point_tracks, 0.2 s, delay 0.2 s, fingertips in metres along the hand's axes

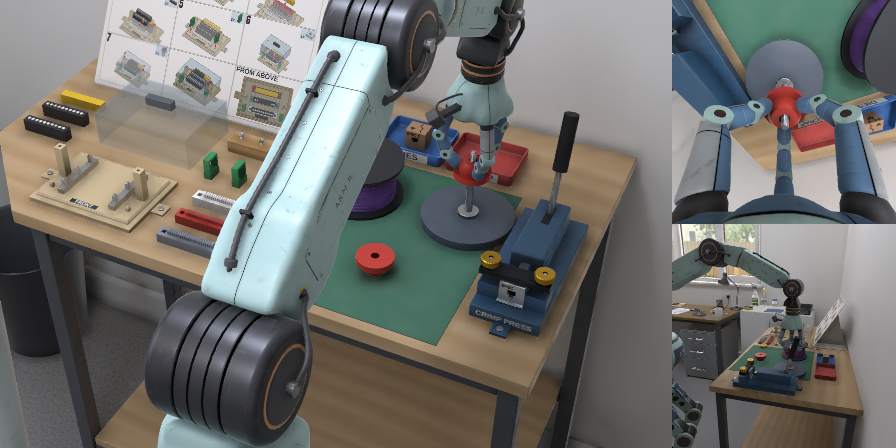R 201 -91 1559, 0 77 63, -20 -62 76, 32, tips 0 -23 146, 22 11 146, -21 12 146. Base. Camera 1024, 0 -78 -63
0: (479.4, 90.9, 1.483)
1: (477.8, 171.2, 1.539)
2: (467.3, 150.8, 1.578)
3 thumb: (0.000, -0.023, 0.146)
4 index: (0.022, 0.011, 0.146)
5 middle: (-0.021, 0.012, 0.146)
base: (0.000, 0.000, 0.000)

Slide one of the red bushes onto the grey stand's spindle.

0: (476.1, 126.4, 1.520)
1: (473.1, 200.5, 1.582)
2: (465.9, 185.7, 1.610)
3 thumb: (0.000, -0.009, 0.139)
4 index: (0.004, 0.000, 0.137)
5 middle: (-0.005, 0.002, 0.138)
